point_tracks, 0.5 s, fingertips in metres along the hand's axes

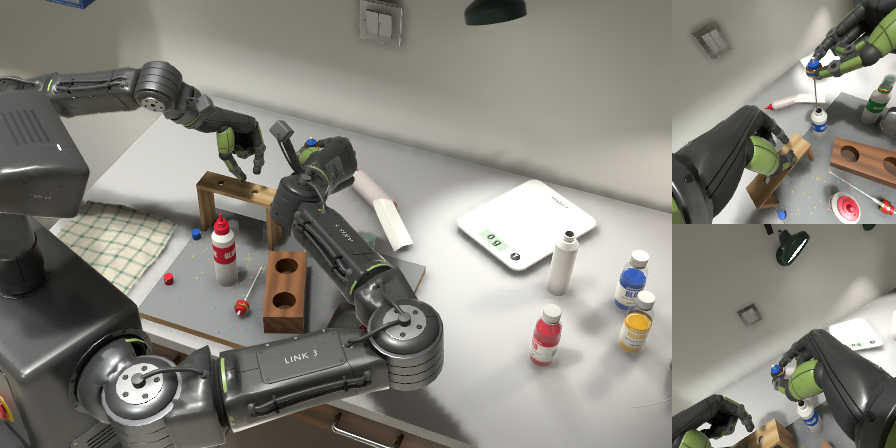R -36 -124 1523, -35 -22 91, 89 -37 26, 7, tips 16 32 124, 16 63 125, 6 45 63, -10 43 56, -22 42 51. L -151 -91 1598, 22 87 45, -76 44 -48, 6, tips 15 -32 124, 16 -62 125, 6 -44 74, -10 -40 66, -21 -40 59. Base. Camera 1187, 0 -74 -67
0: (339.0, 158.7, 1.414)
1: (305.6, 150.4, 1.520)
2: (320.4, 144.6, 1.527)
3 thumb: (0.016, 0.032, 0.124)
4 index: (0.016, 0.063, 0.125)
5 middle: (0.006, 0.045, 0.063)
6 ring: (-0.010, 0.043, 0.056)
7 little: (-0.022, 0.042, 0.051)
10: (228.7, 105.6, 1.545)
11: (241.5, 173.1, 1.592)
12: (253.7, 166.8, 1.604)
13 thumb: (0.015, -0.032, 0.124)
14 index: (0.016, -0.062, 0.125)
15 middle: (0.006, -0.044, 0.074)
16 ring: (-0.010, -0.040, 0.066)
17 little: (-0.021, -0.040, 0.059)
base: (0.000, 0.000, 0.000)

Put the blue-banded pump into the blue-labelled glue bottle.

0: (339.5, 192.9, 1.459)
1: (309.0, 181.8, 1.566)
2: (319.6, 177.5, 1.571)
3 thumb: (0.017, 0.050, 0.118)
4 index: (0.019, 0.045, 0.119)
7 little: (-0.021, 0.041, 0.052)
10: (228.7, 105.7, 1.545)
11: (241.6, 173.2, 1.592)
12: (253.7, 166.9, 1.604)
16 ring: (-0.010, -0.040, 0.065)
17 little: (-0.022, -0.040, 0.059)
